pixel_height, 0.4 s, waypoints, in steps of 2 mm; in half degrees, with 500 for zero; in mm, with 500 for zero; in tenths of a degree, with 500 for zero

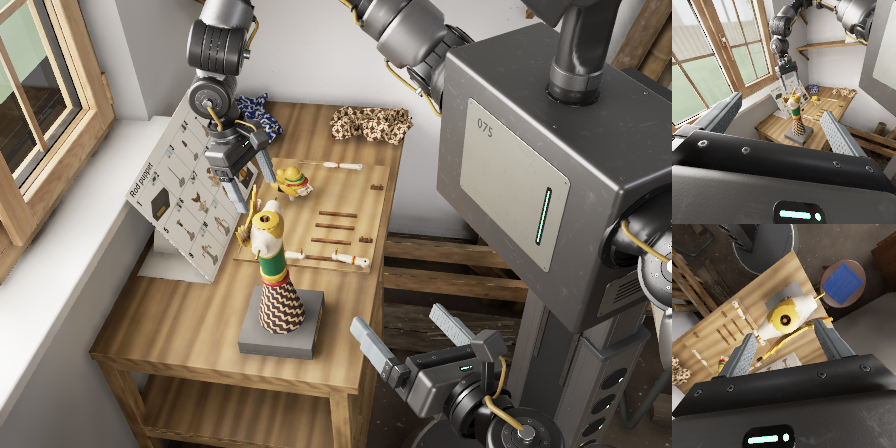R -185 805 935, 22 97 -10, -50 2 -87, 80. L 47 637 495, -50 7 86, 81 39 44, 110. Base. Camera 1941, -3 69 72, 100 5 0

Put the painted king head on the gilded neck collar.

R258164573506558499500 L401321652500500500500 B500500500
